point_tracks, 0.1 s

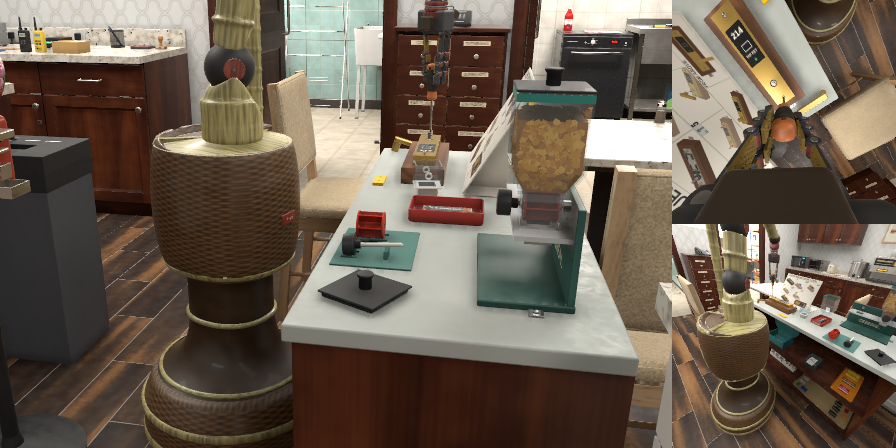R 275 -418 1928, 0 94 33, -72 -23 66, 31. Base. Camera 1241, 0 -94 -33
0: (434.0, 31.2, 1.888)
1: (439.4, 75.9, 1.911)
2: (424.9, 74.4, 1.945)
base: (0.000, 0.000, 0.000)

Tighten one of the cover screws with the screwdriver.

0: (434.2, 29.7, 1.889)
1: (435.3, 74.0, 1.922)
2: (429.1, 73.5, 1.933)
